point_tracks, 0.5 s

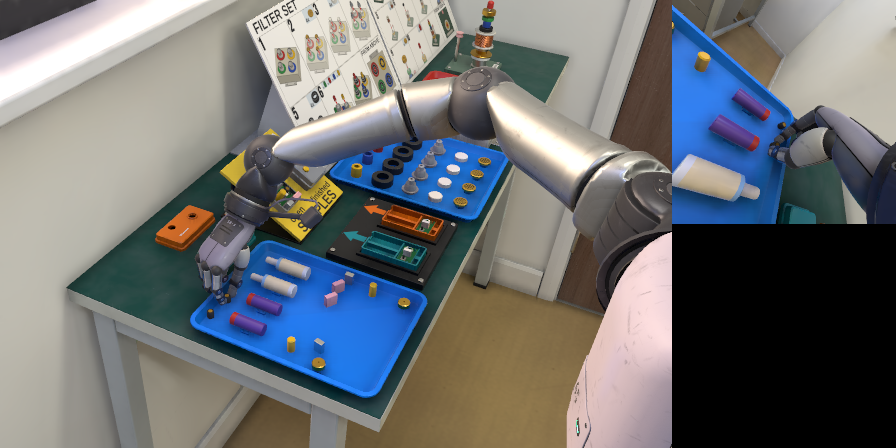R -155 100 986, -6 80 60, -65 43 -63, 0, tips 13 31 104, 14 49 106, 5 37 58, -8 34 52. Base. Camera 697, 6 -80 -60
0: (223.2, 225.9, 0.915)
1: (231.3, 289.7, 0.993)
2: (220.8, 296.6, 0.980)
3: (0.013, 0.031, 0.104)
4: (0.014, 0.049, 0.106)
5: (0.005, 0.037, 0.058)
6: (-0.008, 0.034, 0.052)
base: (0.000, 0.000, 0.000)

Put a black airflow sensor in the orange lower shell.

0: (230.8, 206.6, 0.904)
1: (238.6, 272.9, 0.982)
2: (227.7, 279.3, 0.969)
3: (0.013, 0.036, 0.103)
4: (0.014, 0.044, 0.104)
5: (0.005, 0.037, 0.057)
6: (-0.008, 0.034, 0.051)
